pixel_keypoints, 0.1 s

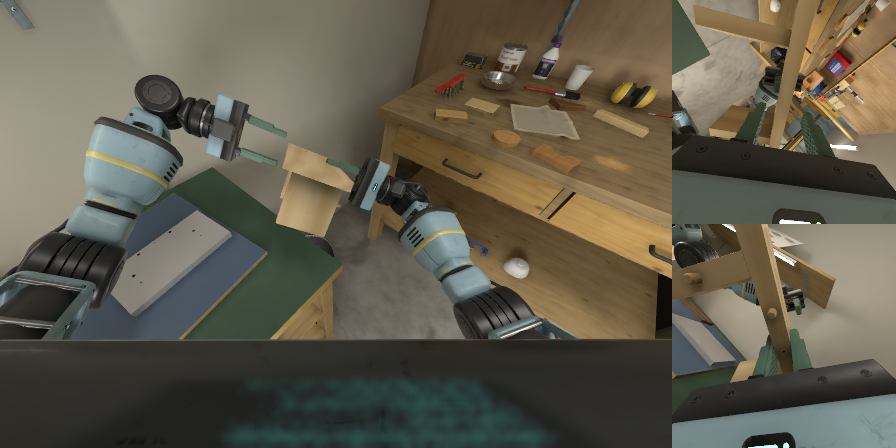R -14 -122 551, -91 -29 -28, 37 -88 -30, 18. L -123 -157 515, 91 30 28, 38 -87 -32, 50. Base. Head 0 50. Camera 582, 0 -64 -77

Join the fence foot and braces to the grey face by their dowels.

R540443499491422492495409502 L394360523458369522448417520 B500500500
